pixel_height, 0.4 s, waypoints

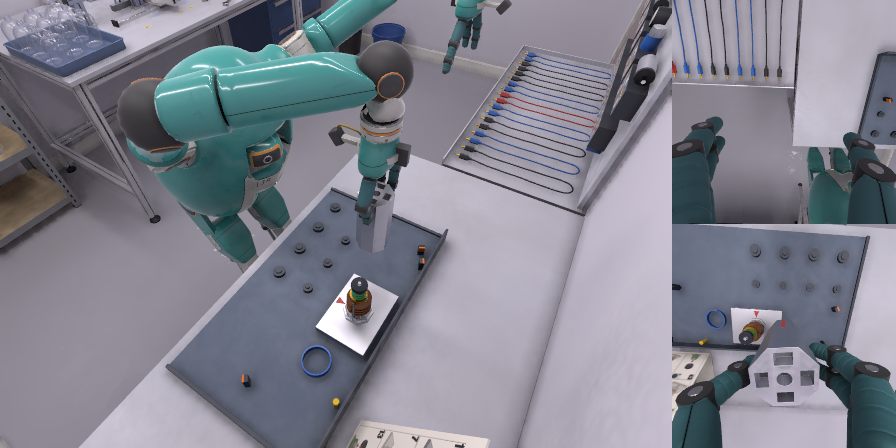R 57 469 451, 1 100 0, 45 0 90, 52, tips 0 -34 145, 12 35 147, -12 35 146. L 287 427 905, 0 100 0, -55 0 -83, 126, tips 0 75 145, 12 -74 147, -12 -74 147. Base. Camera 728, -2 76 65, 100 2 0

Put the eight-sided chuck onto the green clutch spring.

R360238256500512500485t500523494i500481496m500481496 L458053301 B500500500
